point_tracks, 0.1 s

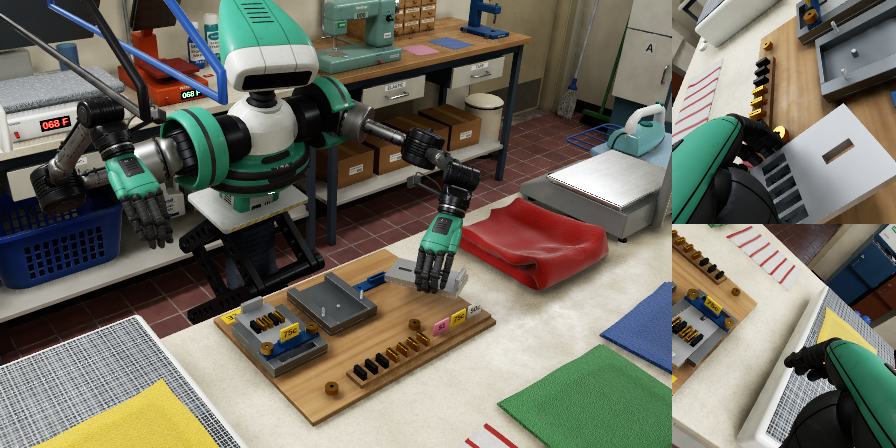R -343 3 1214, -2 87 49, 67 38 -64, 96, tips 15 -12 123, 21 106 124, 4 106 125, -13 107 122, -28 104 102. L 204 111 1414, 2 88 48, 50 -43 75, 74, tips 16 -3 125, 20 -92 125, 4 -92 125, -13 -92 121, -27 -87 110. Base. Camera 870, 2 -87 -49
0: (140.9, 165.6, 1.154)
1: (134.3, 213.3, 1.251)
2: (164.9, 237.2, 1.177)
3: (0.015, -0.012, 0.123)
4: (0.021, 0.106, 0.124)
5: (0.004, 0.106, 0.125)
6: (-0.013, 0.107, 0.122)
7: (-0.028, 0.104, 0.102)
10: (432.8, 225.8, 1.356)
11: (438.0, 264.1, 1.450)
12: (421.0, 285.3, 1.379)
13: (0.016, -0.003, 0.125)
14: (0.020, -0.092, 0.125)
15: (0.004, -0.092, 0.125)
16: (-0.013, -0.092, 0.121)
17: (-0.027, -0.087, 0.110)
base: (0.000, 0.000, 0.000)

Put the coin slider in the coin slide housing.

0: (140.6, 165.2, 1.155)
1: (134.0, 213.0, 1.251)
2: (164.7, 236.8, 1.177)
10: (429.9, 223.4, 1.358)
11: (427.2, 262.1, 1.451)
12: (425.7, 282.2, 1.383)
13: (0.017, -0.043, 0.118)
14: (0.020, -0.069, 0.124)
15: (0.004, -0.081, 0.124)
16: (-0.012, -0.086, 0.121)
17: (-0.028, -0.088, 0.109)
